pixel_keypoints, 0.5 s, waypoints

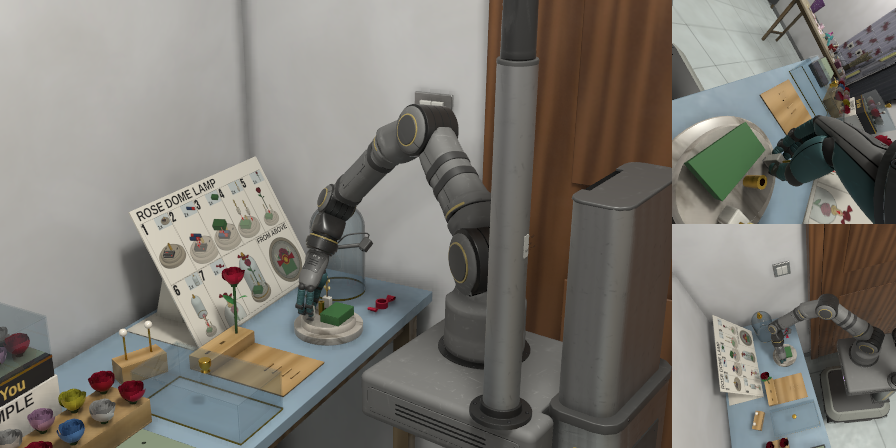R -51 168 1864, -8 87 49, -46 41 -79, 7, tips 12 29 104, 19 49 105, 5 48 106. Base. Camera 867, -2 -94 -35

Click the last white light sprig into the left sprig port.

R478554501476627500471634503t501518493i499491496m499490495
